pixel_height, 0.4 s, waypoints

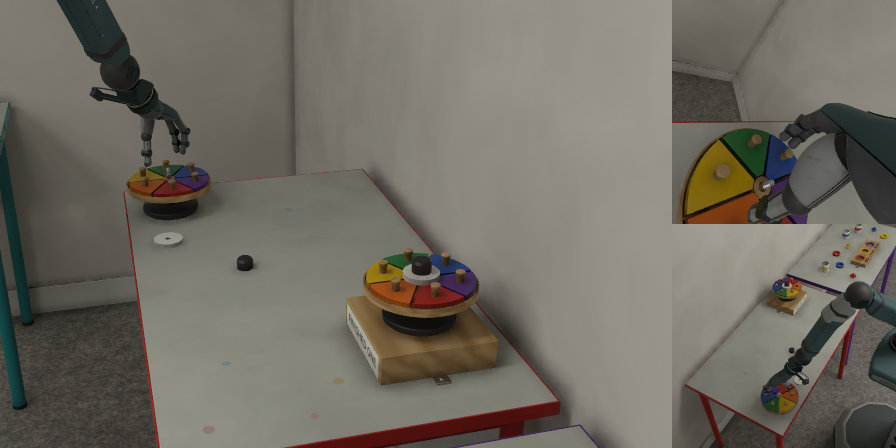R -368 634 1770, 0 100 0, 56 0 83, 81, tips 15 -1 125, 24 95 126, 7 95 125. Base. Camera 761, 0 41 91, 100 0 0

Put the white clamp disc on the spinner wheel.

R165185104500523501503t500498500i500501500m500501500 B500500500
